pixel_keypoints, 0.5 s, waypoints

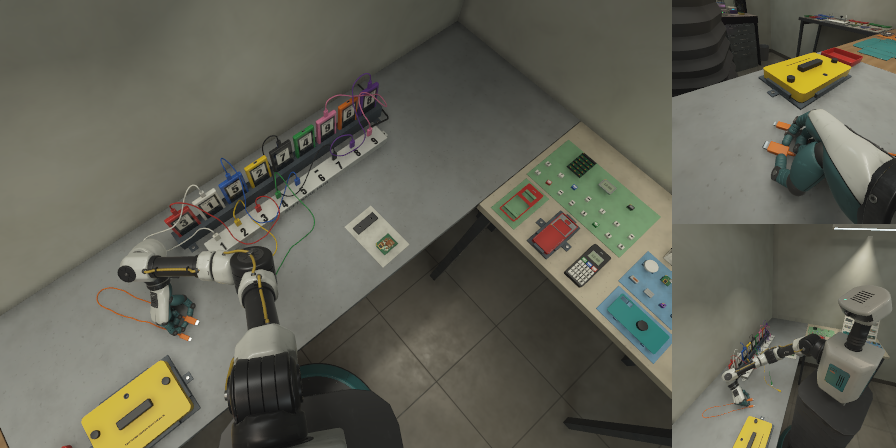R -407 268 1126, 49 49 72, -34 87 -36, 5, tips 19 31 106, 20 59 108, 6 44 70, -9 40 61, -21 39 56. Base. Camera 1143, 1 -38 -93

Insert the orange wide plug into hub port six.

R317619493354637492351645494t498504497i501491496m500500494r500501496l500501497 B500500500
